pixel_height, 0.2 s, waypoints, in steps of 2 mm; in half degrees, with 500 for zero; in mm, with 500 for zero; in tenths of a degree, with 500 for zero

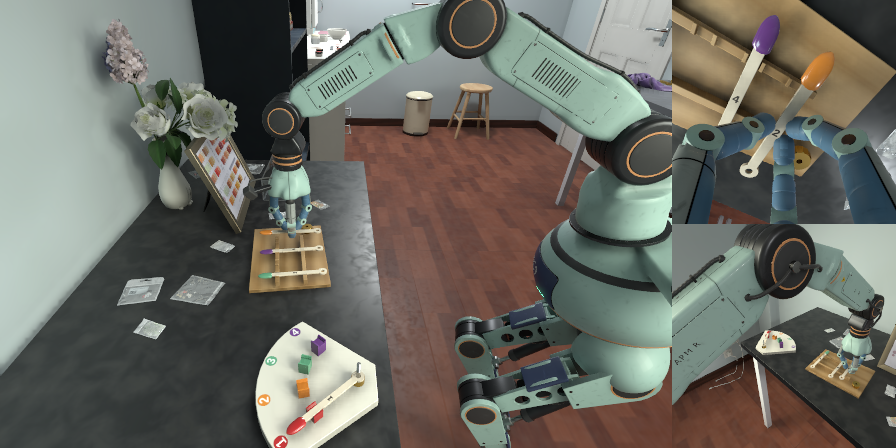R -95 467 730, 0 100 0, -13 0 99, 9, tips 0 -17 147, 9 5 147, -9 5 147. Base. Camera 1256, 1 53 85, 100 -1 0

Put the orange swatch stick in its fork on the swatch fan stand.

R290223399500500500496t500505498i500497499m499498500 B500500500
